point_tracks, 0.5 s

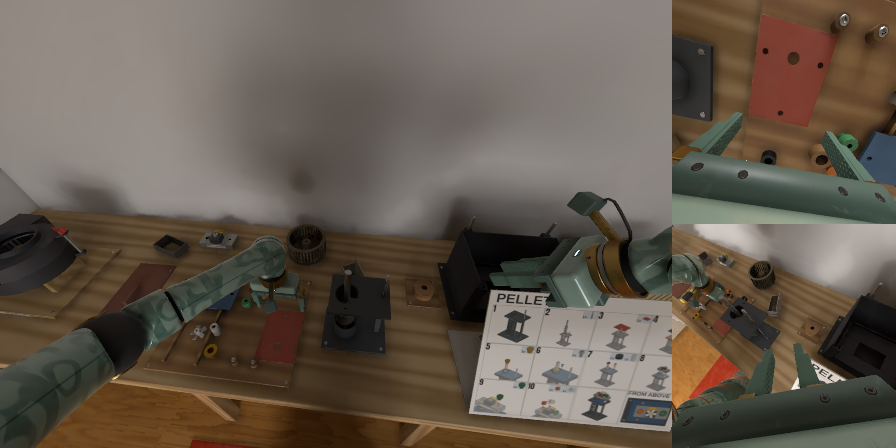R 283 83 428, -40 22 89, 79 -42 46, 27. L -152 223 710, 0 74 67, -99 -8 8, 110. Base. Camera 698, 0 -74 -67
0: (598.7, 267.8, 0.322)
1: (497.2, 279.6, 0.418)
2: (510.9, 265.4, 0.439)
10: (273.2, 277.5, 0.629)
11: (257.4, 301.0, 0.715)
12: (303.2, 305.7, 0.704)
base: (0.000, 0.000, 0.000)

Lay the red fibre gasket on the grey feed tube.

0: (598.7, 267.9, 0.321)
1: (497.2, 279.7, 0.417)
2: (510.9, 265.4, 0.439)
10: (276.6, 277.5, 0.631)
11: (260.4, 300.8, 0.717)
12: (306.0, 305.9, 0.706)
